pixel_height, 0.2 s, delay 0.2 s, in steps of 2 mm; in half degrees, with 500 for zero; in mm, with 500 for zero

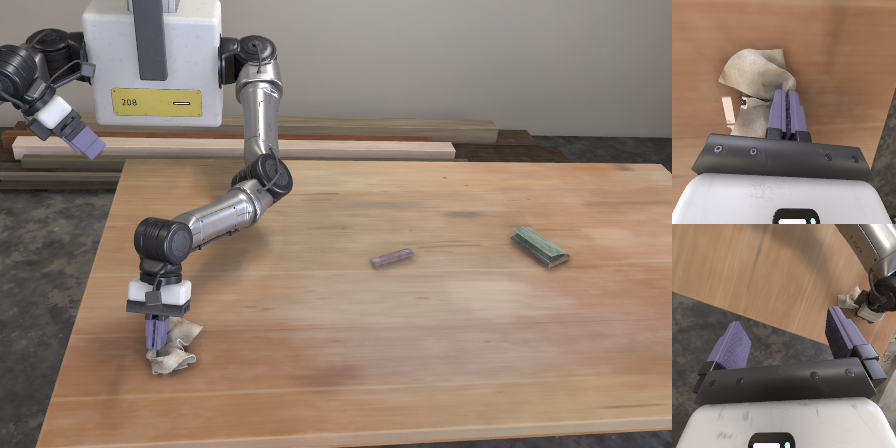R -421 577 1063, 58 80 14, 56 -27 -78, 94. L -248 803 796, -3 89 -46, -100 0 7, 3. Camera 1584, 4 56 83, 100 -8 0

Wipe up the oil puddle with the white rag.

R085143504 L145349389500500500497
